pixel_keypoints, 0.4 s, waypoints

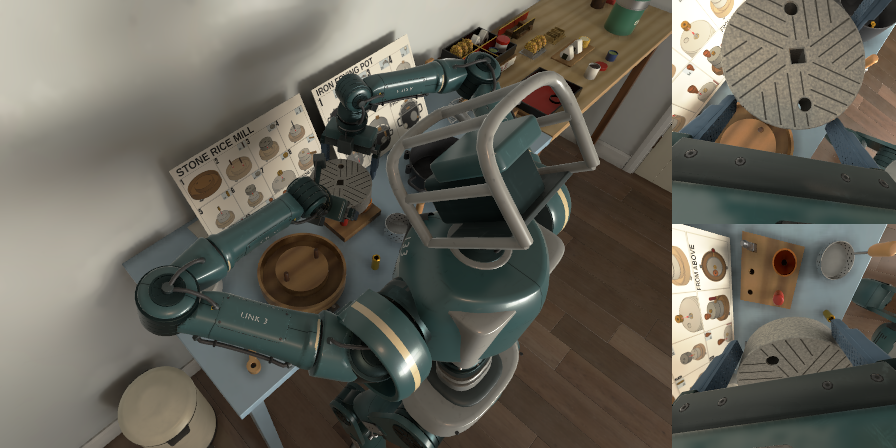R 32 -139 1081, -2 64 77, 93 29 -23, 110. L -13 -37 1022, 20 6 98, 93 30 -21, 110. Base. Camera 1032, 1 -60 -80

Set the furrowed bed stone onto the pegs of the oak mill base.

R514356492486406489536428490 L482462499520477501471455498 B502520500
